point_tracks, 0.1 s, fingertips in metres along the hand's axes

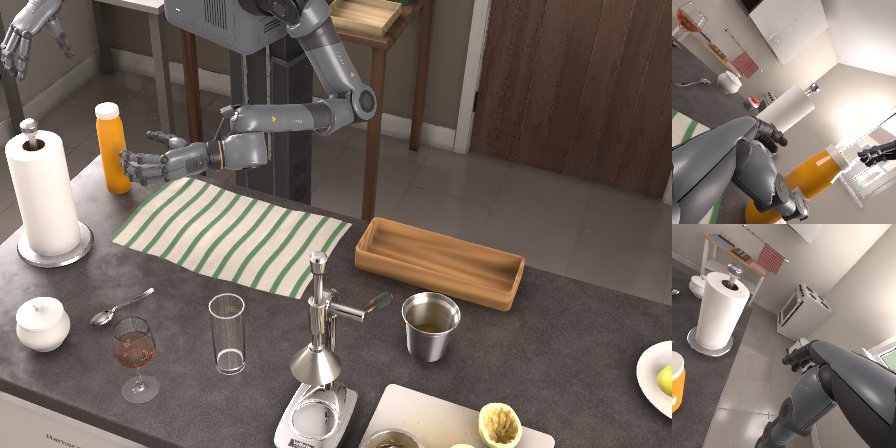R -596 -329 1781, -3 77 63, -69 44 -58, 96, tips 17 -13 122, 29 106 123, 6 107 125, -18 107 121. L -399 -156 1786, -92 -27 29, 40 -57 71, 79, tips 17 1 124, 28 -94 125, 6 -95 124, -17 -94 121. Camera 1149, 3 -77 -63
0: (31.5, 6.7, 1.706)
1: (67.1, 52.2, 1.815)
2: (16.9, 71.2, 1.748)
3 thumb: (0.017, -0.013, 0.122)
4 index: (0.029, 0.106, 0.123)
5 middle: (0.006, 0.107, 0.125)
6 ring: (-0.018, 0.107, 0.121)
10: (190.4, 161.5, 1.751)
11: (152.7, 134.7, 1.822)
12: (125.7, 159.4, 1.751)
13 thumb: (0.017, 0.001, 0.124)
14 index: (0.028, -0.094, 0.125)
15 middle: (0.006, -0.095, 0.124)
16 ring: (-0.017, -0.094, 0.121)

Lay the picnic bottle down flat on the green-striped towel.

0: (31.4, 6.7, 1.706)
1: (67.1, 52.2, 1.815)
2: (16.8, 71.3, 1.748)
10: (181.0, 161.4, 1.763)
11: (143.0, 135.5, 1.831)
12: (117.7, 158.5, 1.765)
13 thumb: (0.017, 0.000, 0.123)
14 index: (0.028, -0.089, 0.125)
15 middle: (0.006, -0.090, 0.124)
16 ring: (-0.017, -0.089, 0.121)
